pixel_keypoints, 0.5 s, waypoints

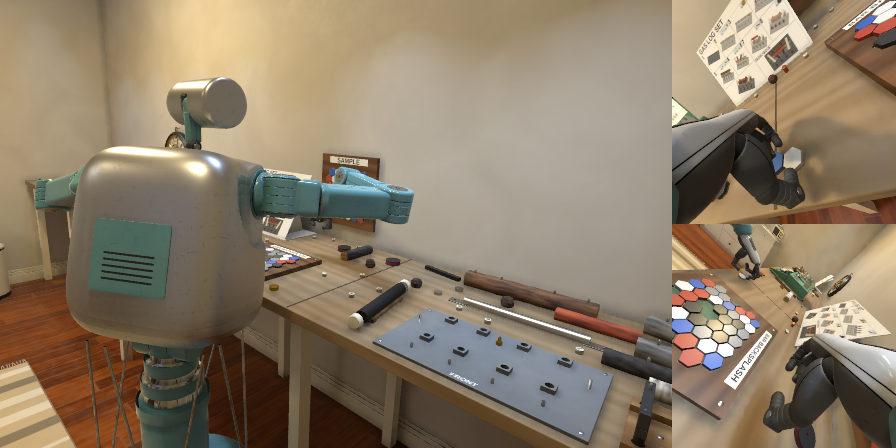R -60 17 1390, -8 96 25, -70 -23 67, 23, tips 16 21 106, 16 73 108, 6 43 74. L -555 83 1457, -3 96 26, -40 23 -89, 23, tips 16 -20 107, 16 -73 108, 7 -43 74. Base. Camera 446, 5 -97 -22

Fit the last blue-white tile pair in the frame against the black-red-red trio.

R484456500t500500500i500500500m500500500 L348490502347538505354535499t501494500i501508500m500500500 B500500500
